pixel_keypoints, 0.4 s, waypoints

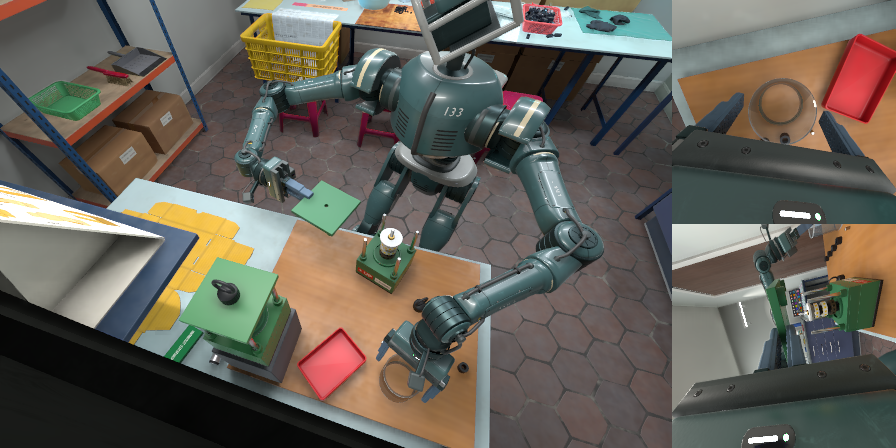R -70 -68 751, 81 47 -34, 0 58 81, 9. L 142 318 640, -21 76 62, -74 -53 41, 106. Base. Camera 816, -1 -59 -81

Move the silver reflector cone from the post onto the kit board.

R436429501471454505472461495 L590651469 B500500500
